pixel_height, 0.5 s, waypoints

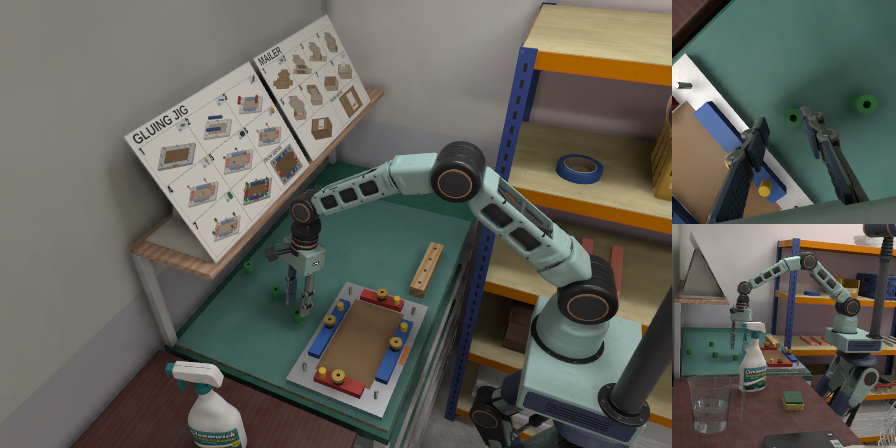R -121 921 856, -15 98 -13, -65 0 76, 44. Base. Camera 1010, -2 62 79, 100 3 0

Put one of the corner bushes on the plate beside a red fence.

R295301082499497502500 B500500500
